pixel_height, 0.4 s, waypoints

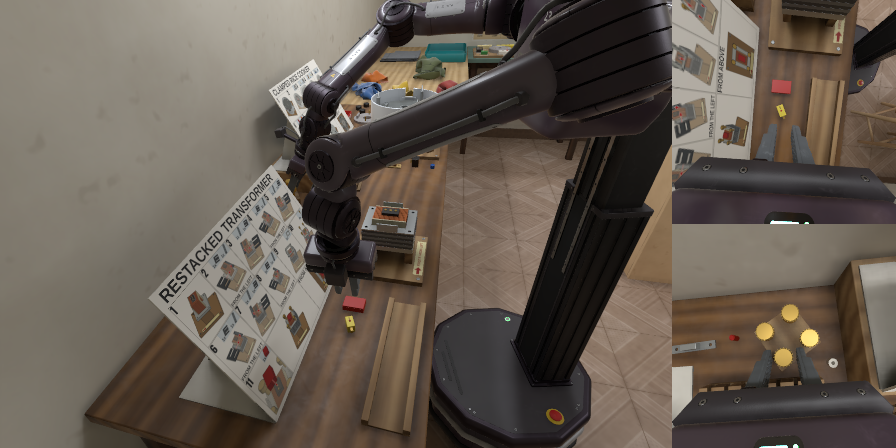R -161 539 978, -41 91 11, 27 0 96, 34. L -8 487 497, 7 97 25, 96 0 -27, 20. Base. Camera 629, -3 57 82, 100 6 0

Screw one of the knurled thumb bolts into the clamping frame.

R292187090500500500466 L346286142500500500500 B500500500
